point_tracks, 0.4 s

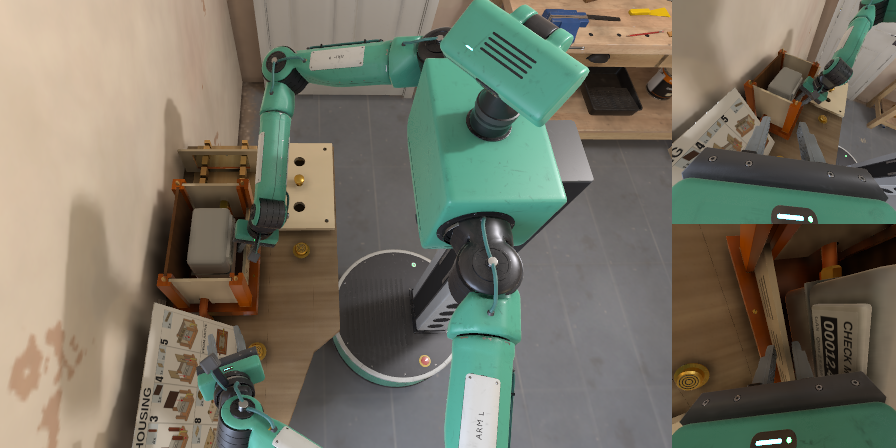R -251 69 1267, -42 46 79, -91 -16 -39, 24. L -222 226 899, -32 -48 82, 94 -29 19, 40. Base. Camera 1283, 5 -44 -90
0: (257.7, 228.6, 1.172)
1: (253.3, 248.8, 1.275)
2: (237.9, 246.5, 1.258)
10: (231.8, 382.6, 0.801)
11: (238.7, 331.2, 0.905)
12: (208.8, 341.5, 0.894)
base: (0.000, 0.000, 0.000)

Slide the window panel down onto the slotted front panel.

0: (258.9, 224.9, 1.162)
1: (254.4, 245.7, 1.265)
2: (238.9, 243.4, 1.248)
10: (231.7, 382.6, 0.801)
11: (238.6, 331.2, 0.905)
12: (208.8, 341.5, 0.894)
